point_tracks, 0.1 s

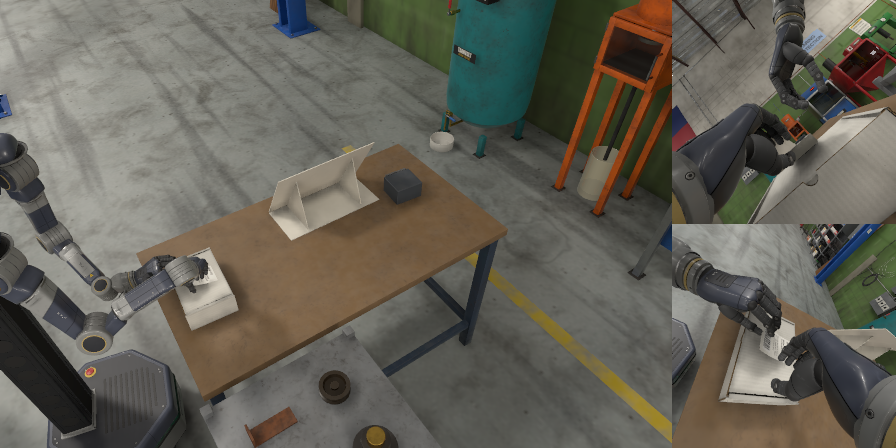R -451 189 1583, 2 68 74, -20 -72 67, 30, tips 15 25 125, 21 69 126, 4 70 126, -12 70 122, -27 72 109. L -516 169 1661, 80 11 59, -51 64 58, 19, tips 15 -30 124, 21 -63 125, 4 -64 125, -12 -64 121, -27 -66 110. Base. Camera 2186, -4 -72 -69
0: (183.0, 259.0, 1.495)
1: (192.4, 289.1, 1.567)
2: (192.3, 276.4, 1.600)
3: (0.015, 0.025, 0.125)
4: (0.021, 0.069, 0.126)
5: (0.004, 0.070, 0.126)
6: (-0.012, 0.070, 0.122)
7: (-0.027, 0.072, 0.109)
10: (142.3, 272.3, 1.591)
11: (177.6, 277.4, 1.672)
12: (181.4, 270.6, 1.650)
13: (0.015, -0.030, 0.124)
14: (0.021, -0.063, 0.125)
15: (0.004, -0.064, 0.125)
16: (-0.012, -0.064, 0.121)
17: (-0.027, -0.066, 0.110)
base: (0.000, 0.000, 0.000)

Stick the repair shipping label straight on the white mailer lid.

0: (189.6, 253.6, 1.534)
1: (198.3, 283.6, 1.604)
2: (198.3, 271.5, 1.638)
5: (0.004, 0.070, 0.125)
10: (142.8, 277.1, 1.604)
11: (177.8, 282.0, 1.686)
12: (181.6, 275.3, 1.664)
13: (0.015, -0.029, 0.125)
15: (0.004, -0.063, 0.125)
16: (-0.012, -0.063, 0.122)
17: (-0.027, -0.066, 0.109)
